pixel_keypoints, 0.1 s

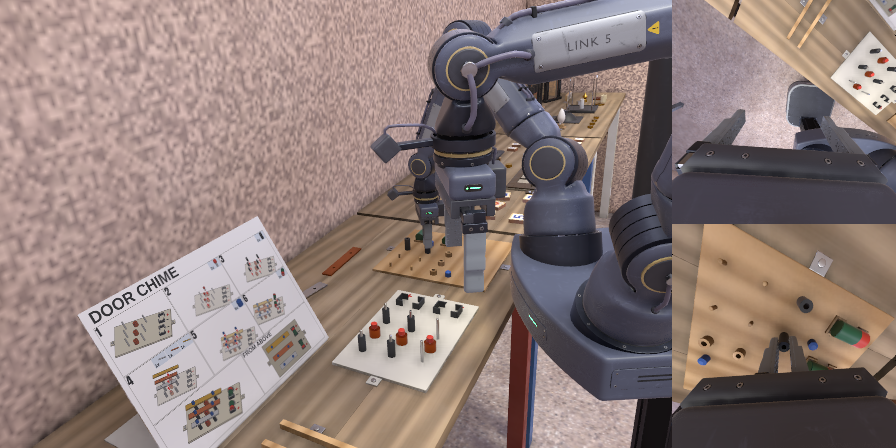R 250 49 1459, 10 92 37, 1 -38 93, 14. L 152 40 641, 9 92 38, 2 -38 92, 110. Base. Camera 651, -9 -92 -38

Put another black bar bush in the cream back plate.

R588458498590522502589517493 L625404500615516500637587500 B500500500
